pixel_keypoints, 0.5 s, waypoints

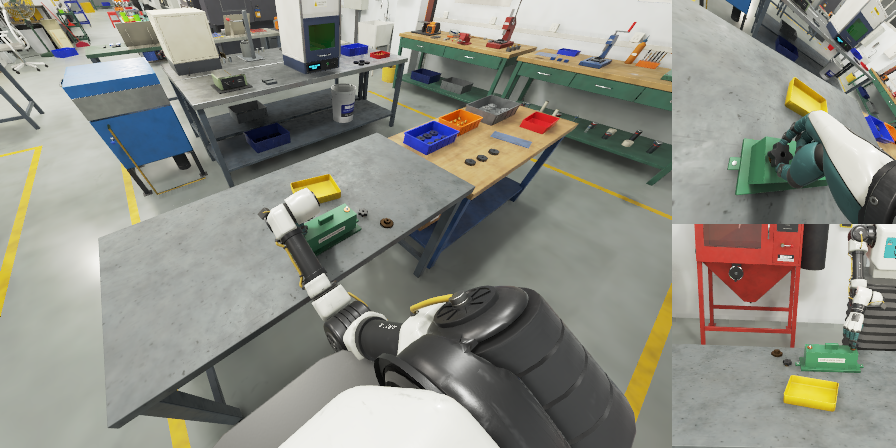R -118 13 788, 0 68 74, -21 -72 66, 11, tips 8 28 123, 18 65 125, 7 45 62, -10 43 56, -22 42 51. Base. Head -36 47. Camera 709, 0 -68 -74

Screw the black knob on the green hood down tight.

R460465500464507505466501496t521533486i503471487m500500500r500500500l501499501 B500500500
